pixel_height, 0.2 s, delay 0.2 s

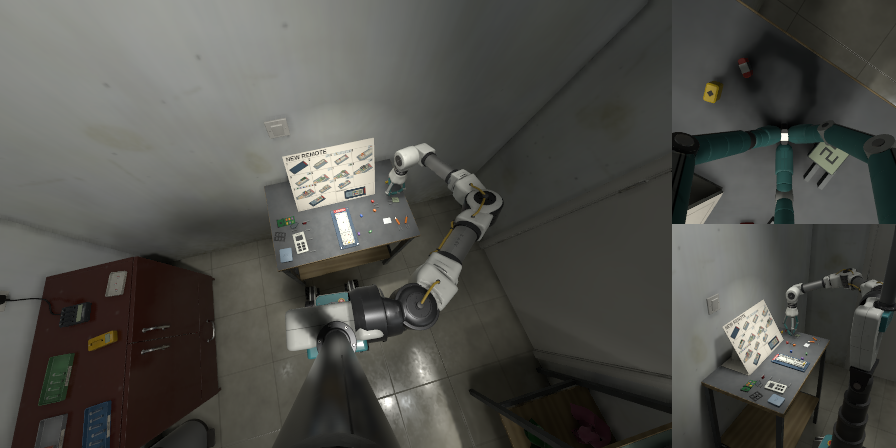R 286 1056 584, 0 100 0, 29 0 -96, 6, tips 0 -9 200, 8 5 200, -8 5 200. Base. Camera 1072, 0 93 36, 100 0 0

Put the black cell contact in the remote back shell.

R390192016500500500494t500503499i495495499m501498498 B500500500
